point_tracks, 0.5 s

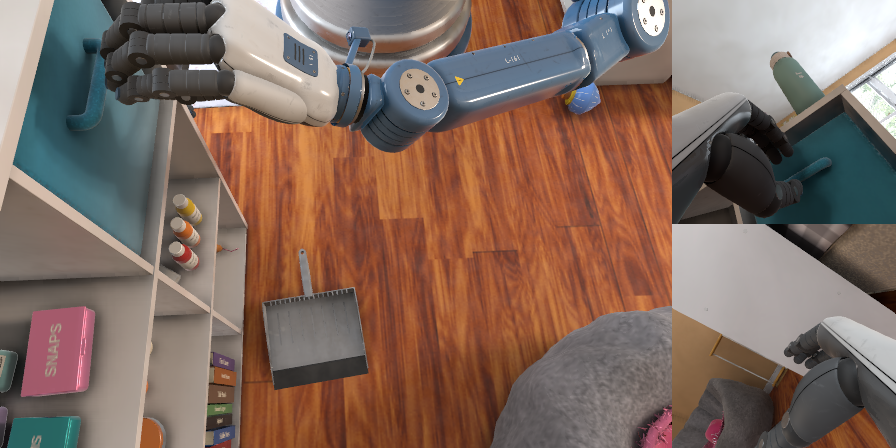R -293 -334 1009, 81 50 -30, -57 79 -24, 136, tips 21 -15 175, 30 148 177, 6 149 178, -18 150 173, -40 147 146. L -196 -160 460, -96 14 25, 28 35 90, 36, tips 21 -38 176, 30 -95 178, 6 -95 178, -18 -96 173, -39 -99 155. Camera 1195, 0 -37 -93
0: (168.9, 55.6, 1.046)
1: (227.5, 51.9, 1.028)
2: (183.5, 100.6, 0.990)
3: (0.021, -0.015, 0.175)
4: (0.030, 0.148, 0.177)
5: (0.006, 0.149, 0.178)
6: (-0.018, 0.150, 0.173)
7: (-0.040, 0.147, 0.146)
10: (251.0, 40.3, 0.430)
11: (162.0, 84.7, 0.485)
12: (126.2, 49.1, 0.435)
13: (0.021, -0.038, 0.176)
14: (0.030, -0.095, 0.178)
15: (0.006, -0.095, 0.178)
16: (-0.018, -0.096, 0.173)
17: (-0.039, -0.099, 0.155)

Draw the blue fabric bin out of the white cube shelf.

0: (169.0, 55.4, 1.045)
1: (227.6, 51.7, 1.028)
2: (183.5, 100.4, 0.990)
10: (208.7, 48.8, 0.440)
11: (120.2, 86.8, 0.486)
12: (93.7, 63.7, 0.452)
13: (0.021, -0.049, 0.176)
14: (0.030, -0.085, 0.178)
15: (0.006, -0.085, 0.178)
16: (-0.018, -0.085, 0.173)
17: (-0.039, -0.088, 0.155)
